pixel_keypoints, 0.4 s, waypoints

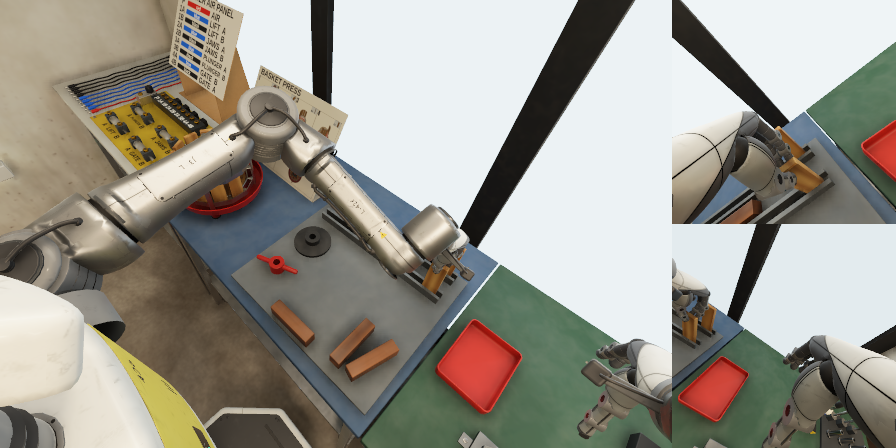R 362 228 447, -3 64 77, 71 -52 47, 104, tips 9 -10 133, 25 112 135, 7 113 135, -11 113 131. L 249 96 759, -3 64 77, -73 51 -46, 10, tips 16 -34 134, 26 -61 135, 7 -59 136, -11 -43 71. Base. Camera 782, 3 -64 -77

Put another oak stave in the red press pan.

R829703500 L623503476603556482609548476t502482495i498507498m500507496r500500495 B500500500
